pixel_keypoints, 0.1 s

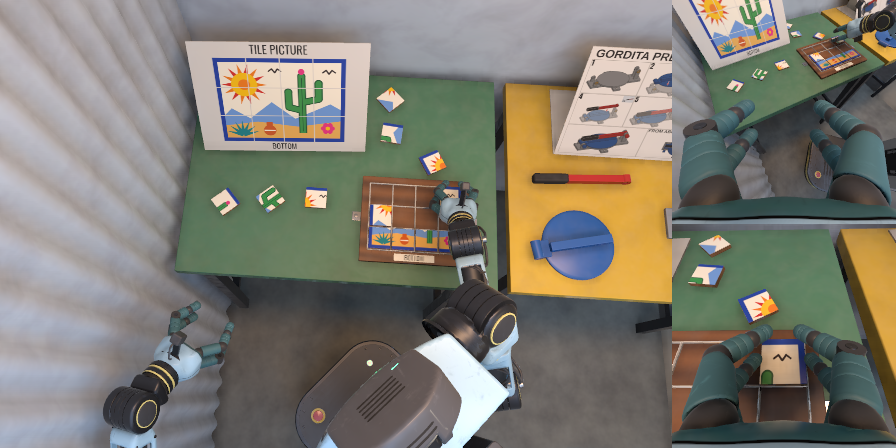R 291 -82 1403, 5 -56 83, 100 6 -1, 20, tips 19 -19 130, 19 17 129, -19 32 131, -19 -34 131. L -244 193 1093, 42 -51 75, 86 49 -14, 61, tips 19 39 131, 19 -38 131, -19 -39 131, -19 39 131. Base. Camera 1368, 0 -29 -96

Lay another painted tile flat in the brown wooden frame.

R621490505t500500500m500491499r500509499 L335711500392664500356630500t500500500i500500500m500499500r500500500 B500500500
